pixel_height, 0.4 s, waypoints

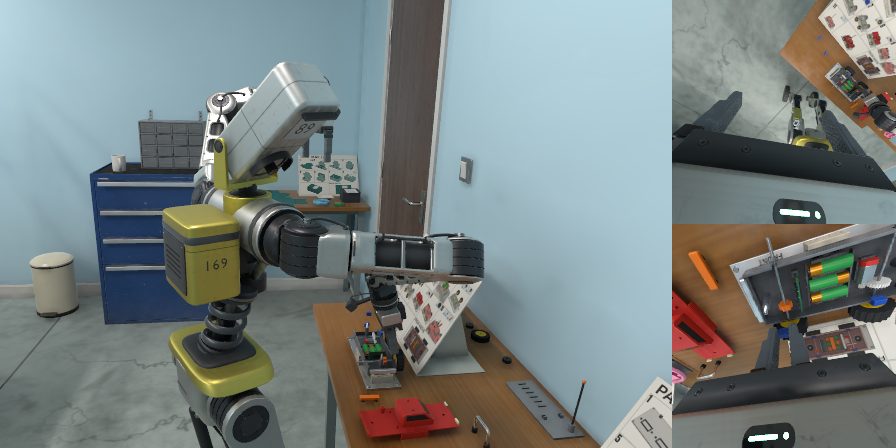R 170 632 1102, 22 97 3, -14 0 99, 15. L -54 203 1490, 0 100 0, 58 0 -81, 110. Base. Camera 721, 1 27 96, 100 -4 0

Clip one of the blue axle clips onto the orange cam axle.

R390347080500499500485 L315155518 B500500500
